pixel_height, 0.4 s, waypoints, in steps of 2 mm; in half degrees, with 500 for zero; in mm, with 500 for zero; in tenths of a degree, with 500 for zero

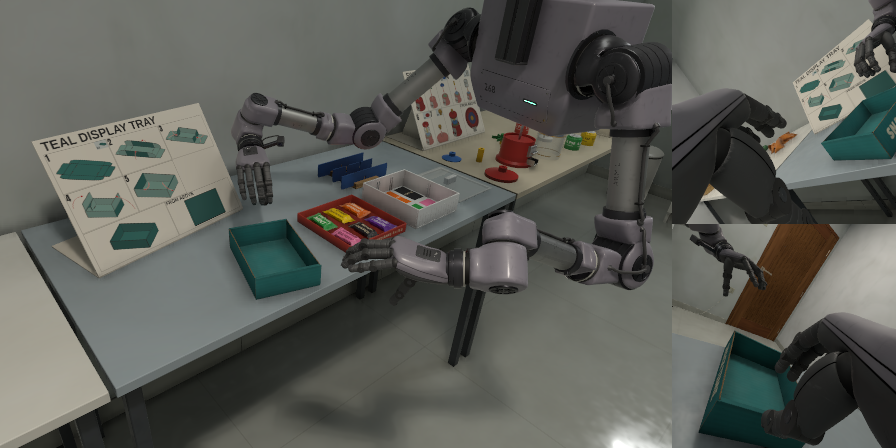R -138 512 1018, 20 87 -46, 15 -49 -86, 40, tips 15 19 124, 23 75 125, 5 75 125, -13 75 122, -34 76 110. L 96 494 693, -65 74 17, 72 67 -18, 96, tips 15 12 123, 26 -106 124, 5 -106 125, -16 -106 122, -40 -102 103. Base. Camera 1378, 3 49 87, 100 -6 0

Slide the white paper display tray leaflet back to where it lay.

R270185438495529481533t500482500i502518500m500517500r498518500l498513500 L372277442500500500500t499500500i500501500m500500500r500501500l500501500 B500500500
